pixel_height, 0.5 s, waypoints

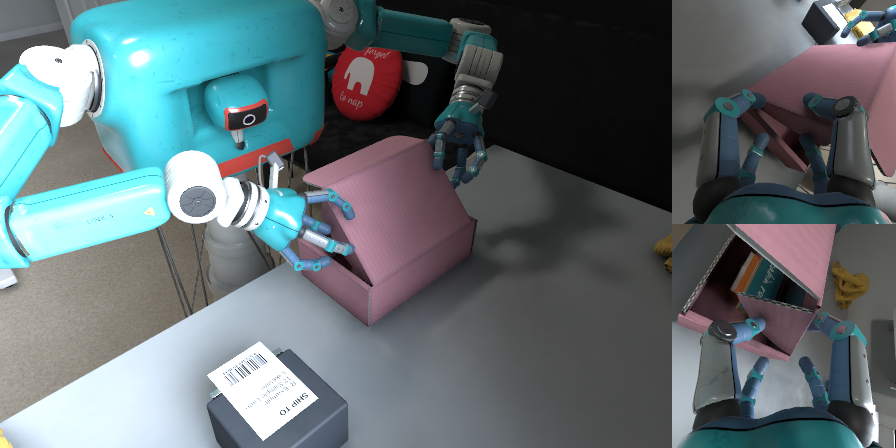R -13 448 580, 77 58 26, 44 -19 -88, 57, tips 0 -36 124, 37 0 123, 0 35 123, -35 0 123. L 172 444 744, -34 58 -74, -47 -79 -40, 57, tips 0 36 123, 35 0 123, 0 -35 123, -36 0 123. Camera 575, -1 59 81, 100 2 0

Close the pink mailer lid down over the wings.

R329244107486502490501t500499500i496500499m500500500r499500500 L438181111488498487498t500498499i500500500m500500500r499500500
